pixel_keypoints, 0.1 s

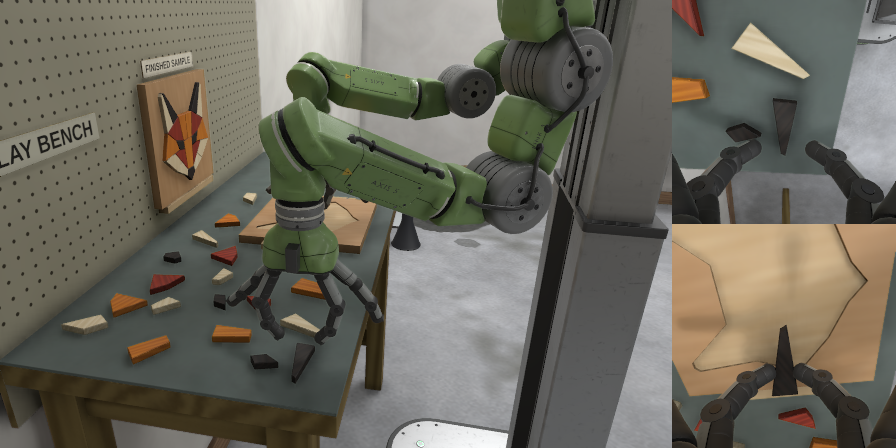R -46 -41 1063, 0 92 39, 96 11 -26, 126, tips 18 -104 127, 18 106 126, -18 15 148, -18 -15 148. L -45 134 689, -1 92 39, 99 7 -15, 126, tips 18 98 131, 18 -104 128, -18 -28 147, -18 28 147. Base. Camera 449, 0 -92 -39

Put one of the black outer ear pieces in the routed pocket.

R464376546431460518499454573t500500501i500500500m500493498r500507498 L464527500t500500500i500499498m500500500r500500500 B500500500
